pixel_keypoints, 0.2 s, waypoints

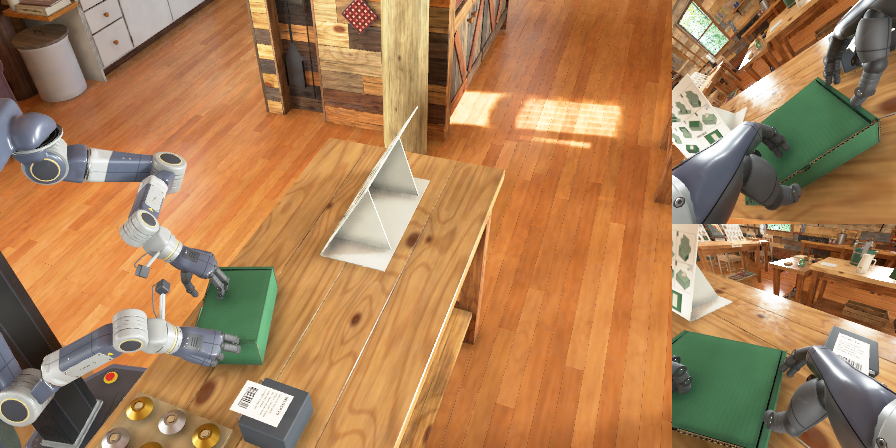R -271 274 1356, 11 31 94, 98 11 -15, 60, tips 18 10 124, 24 85 125, 6 85 125, -10 40 65, -21 39 59. L -321 171 1474, 10 74 66, -99 3 12, 48, tips 15 -15 125, 24 -79 125, 6 -77 125, -10 -40 66, -21 -39 60. Base. Camera 1169, -9 -75 -66

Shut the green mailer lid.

R358660471358669474394676472t497498500i499502500m500502500r500500501l500500500 L355536478359589479378589480t500489500i500510500m500510500r500500500l500500500 B500500500
